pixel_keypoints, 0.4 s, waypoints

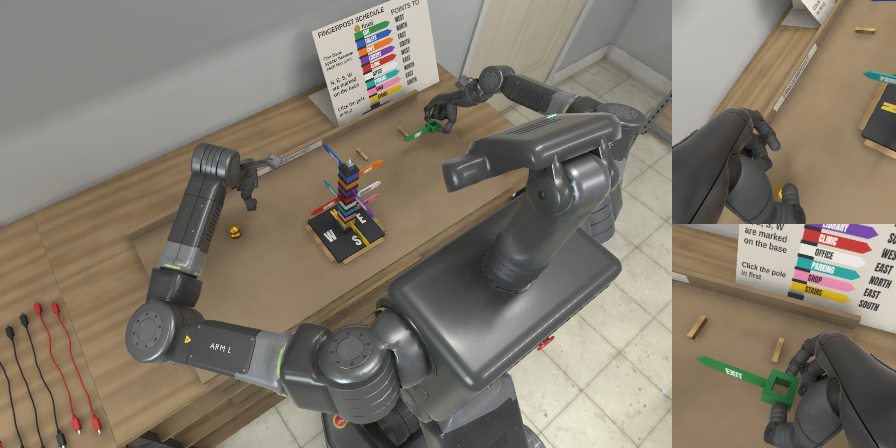R 283 -276 1247, -31 78 54, -51 -62 60, 16, tips 17 25 107, 17 67 108, 6 43 65, -10 41 58, -21 40 52. L -187 -63 995, 11 65 75, 6 75 -65, 25, tips 17 -19 107, 16 -75 107, 6 -44 74, -10 -41 66, -22 -39 59. Base. Camera 1004, 1 -53 -85

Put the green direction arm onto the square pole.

R599292410584360416578355410t501512495i502488494m500501498r500501499l500501499 L385436591400500579394482580t500500500i500500500m500500500r500500500l500500500 B500500500
